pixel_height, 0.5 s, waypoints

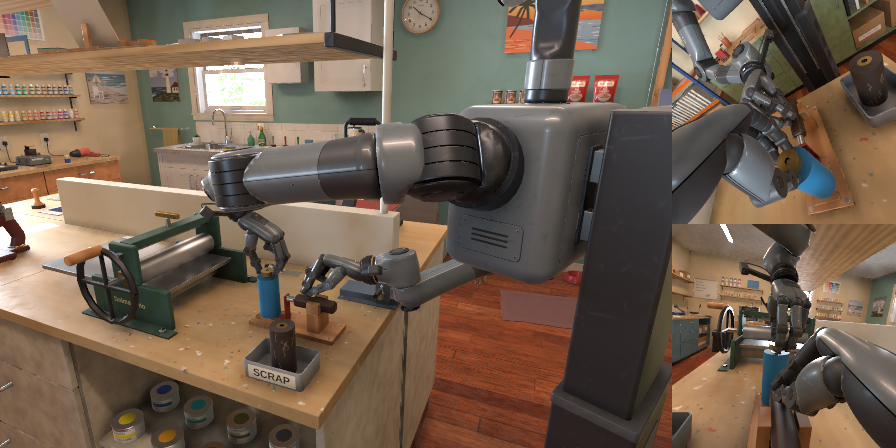R -68 426 872, -73 68 -13, -58 -50 64, 0, tips 15 42 123, 24 50 125, 6 53 125, -13 41 60. L -168 391 918, 0 100 0, -98 0 19, 21, tips 19 -30 122, 26 -71 125, 6 -64 123, -14 -42 57. Base. Camera 529, 0 29 96, 100 1 0

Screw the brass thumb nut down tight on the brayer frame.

R307293093499500498500t503513495i499493497m500490496r500501498 L265268137499501500511t499508500i501493500m500492500r500500502 B500500500
